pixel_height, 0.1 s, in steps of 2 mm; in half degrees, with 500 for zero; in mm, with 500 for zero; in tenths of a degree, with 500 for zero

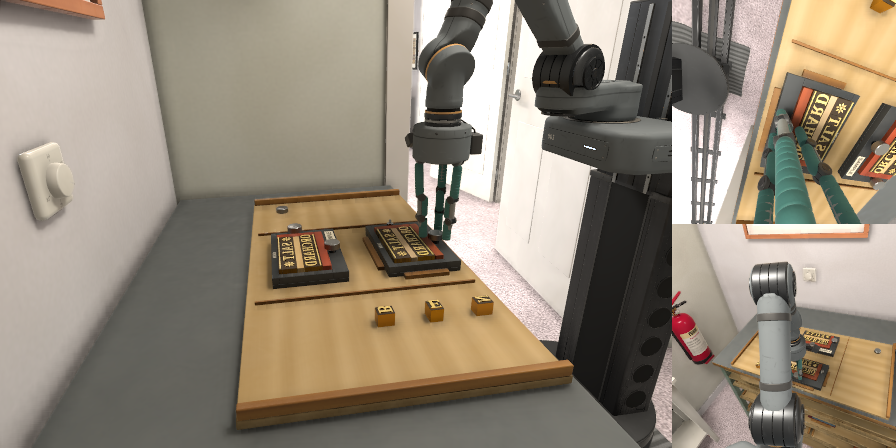R 183 318 763, 0 100 0, -38 0 -93, 35. Base. Camera 1182, -1 37 93, 100 3 0

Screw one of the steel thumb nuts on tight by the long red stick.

R435228432500498500487
